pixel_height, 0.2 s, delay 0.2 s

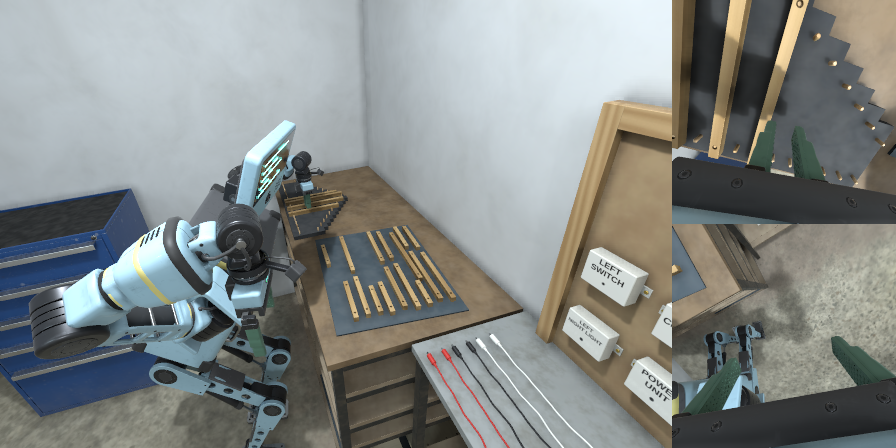R -177 475 465, 0 100 0, 4 0 -100, 110. L -187 687 1388, 0 100 0, 34 0 -94, 21. Base. Camera 759, -4 50 87, 100 8 0

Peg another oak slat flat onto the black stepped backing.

R264323284 L320210072500465500500 B500500500
